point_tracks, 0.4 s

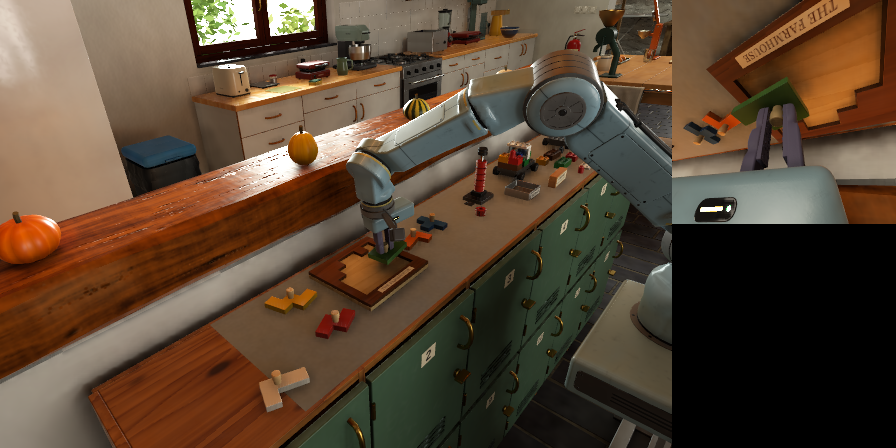R 98 48 905, 15 84 53, -85 38 -36, 14. Camera 541, -6 -88 -47
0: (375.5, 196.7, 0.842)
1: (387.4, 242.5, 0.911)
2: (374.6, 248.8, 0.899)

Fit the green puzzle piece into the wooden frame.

0: (368.3, 192.3, 0.832)
1: (376.4, 242.3, 0.895)
2: (364.2, 246.5, 0.884)
